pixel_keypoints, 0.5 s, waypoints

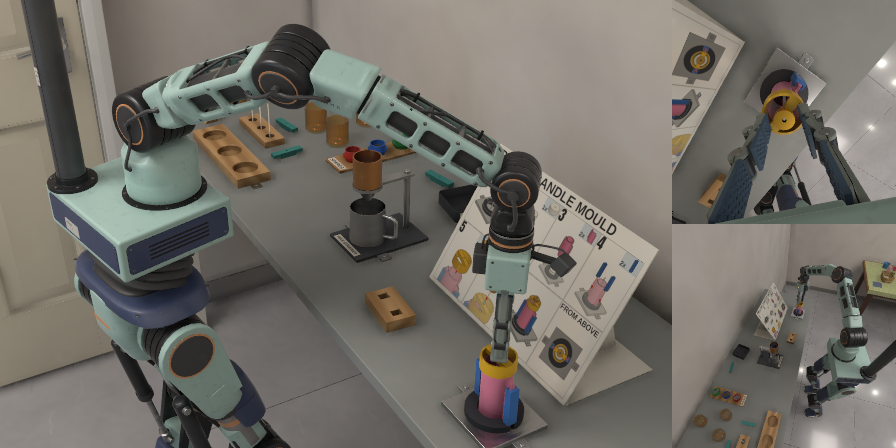R 255 179 1439, 2 85 53, -22 52 -82, 38. Base. Camera 1078, -2 -85 -53

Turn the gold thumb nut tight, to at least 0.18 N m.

R668576500647660495678682504 B500500500
